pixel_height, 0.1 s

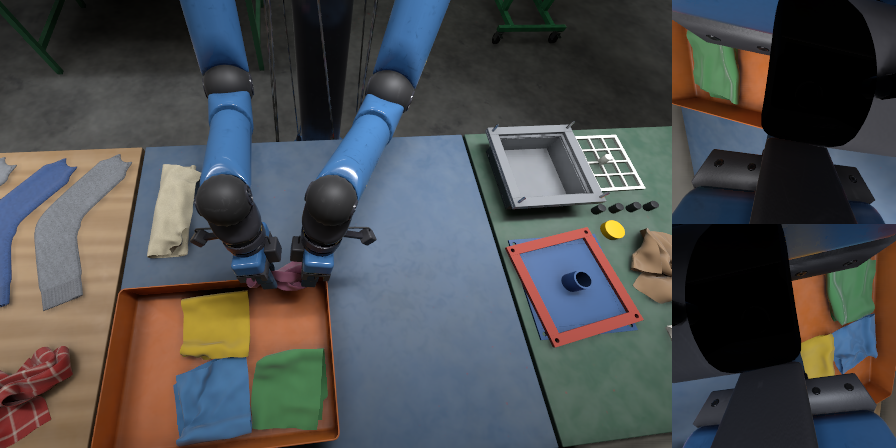R -99 605 129, 18 93 -32, 3 -33 -94, 7. L -20 606 133, -16 93 -32, -3 32 95, 4. Base. Camera 704, 5 92 39, 100 -6 0

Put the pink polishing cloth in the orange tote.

R268288095500500500499 L308287093500501500496 B500500500
